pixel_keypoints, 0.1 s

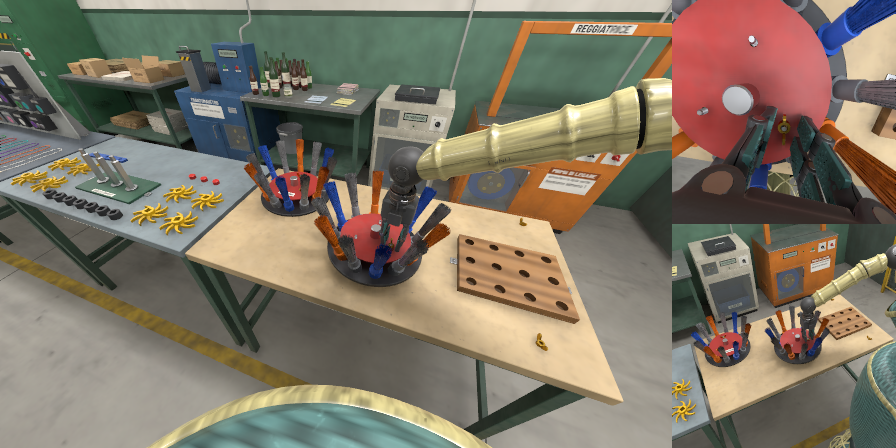R 161 44 703, 0 75 67, 90 29 -32, 30. Base. Camera 627, 0 -75 -67

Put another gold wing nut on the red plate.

R565454457549504462567512462 B500500500
